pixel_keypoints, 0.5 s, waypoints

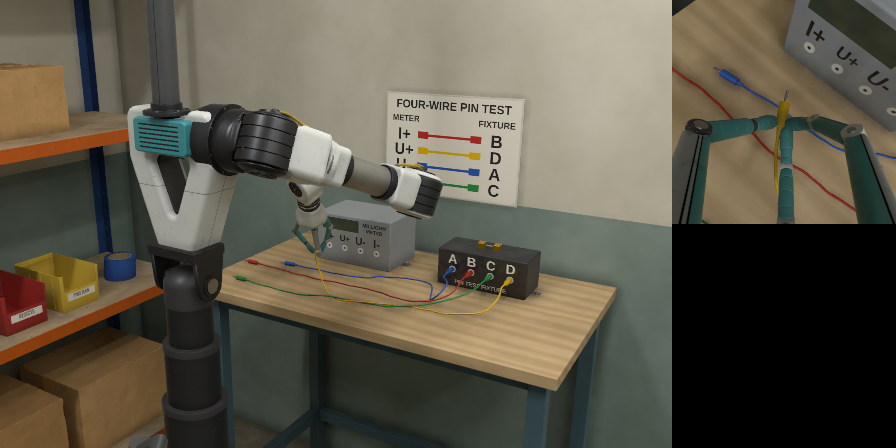R -52 78 1994, 9 64 76, 93 22 -29, 5, tips 0 -14 198, 6 4 199, -1 4 196. Base. Camera 716, 0 -96 -28

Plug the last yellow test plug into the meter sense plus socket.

R485496526490536523500542516t500519494i474484486m517486491 B500500500
